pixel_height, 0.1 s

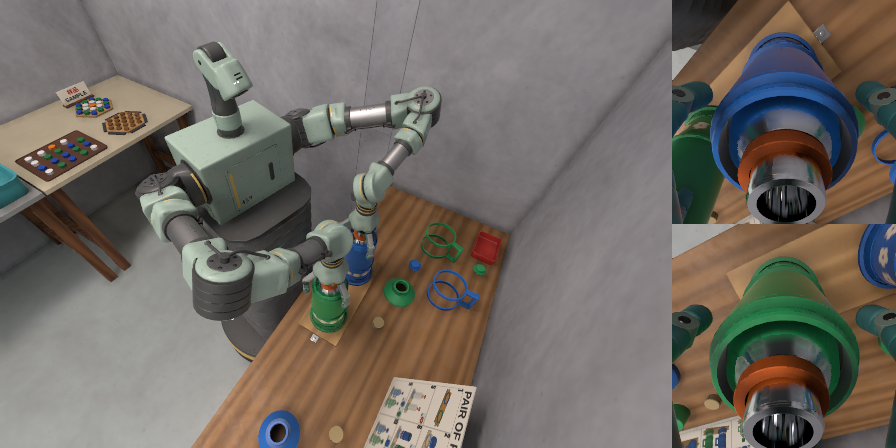R 18 811 420, 0 100 0, 99 0 13, 119, tips 0 -68 147, 59 34 147, -58 34 147. L 117 809 593, 1 100 0, 67 -1 74, 119, tips 0 68 147, 58 -34 147, -59 -34 147. Base. Camera 1025, 3 78 63, 100 -4 0

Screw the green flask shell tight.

R329286214500478500501t500500500i500499500m500500500 L360238216500480500501t500500500i500499500m500500500 B500500500
